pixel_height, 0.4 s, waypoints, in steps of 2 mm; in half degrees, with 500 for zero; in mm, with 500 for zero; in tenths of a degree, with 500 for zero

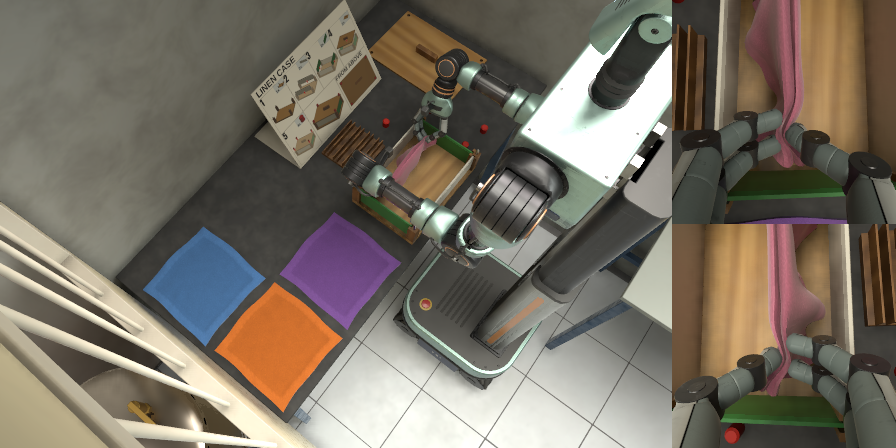R 227 1445 857, -21 89 -41, -80 8 60, 3, tips 0 -10 143, 12 10 144, -12 10 144. L 112 1445 716, 35 89 29, 75 -8 -66, 1, tips 0 10 143, 12 -9 145, -12 -9 145. Base. Camera 2368, -2 93 38, 100 2 0

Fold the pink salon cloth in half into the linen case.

R429141457501500500497t500520489i500485493m500486494 L391184457500500500499t500480489i500515493m500516493 B500500500
